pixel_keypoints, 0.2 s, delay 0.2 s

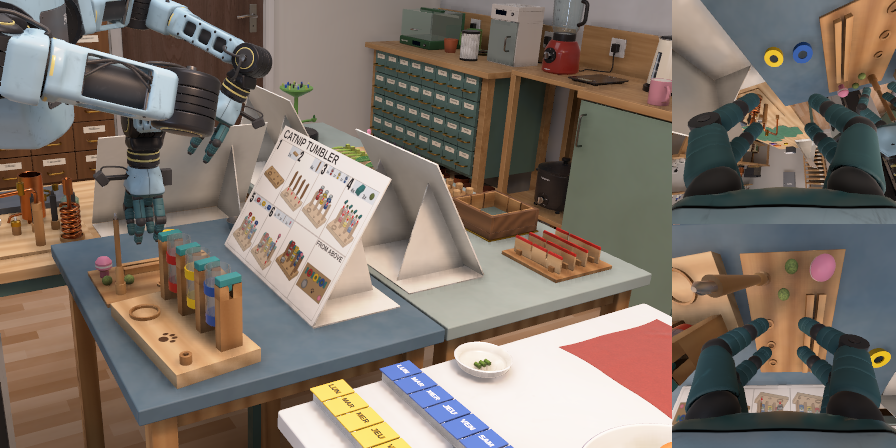R -371 15 1443, -7 94 33, -48 -32 82, 30, tips 18 -23 131, 19 23 131, -19 23 131, -19 -22 131. L -292 -164 1617, -53 81 25, 10 36 -93, 50, tips 18 33 131, 19 -33 131, -19 -33 131, -19 33 131. Base. Camera 661, 4 -93 -36

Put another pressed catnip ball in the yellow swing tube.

R300464507305558506298543509t500500500i500500500m500500500r500500500 L392316500364393502366381498t500500499i500500499m500500500r500500500 B500500500
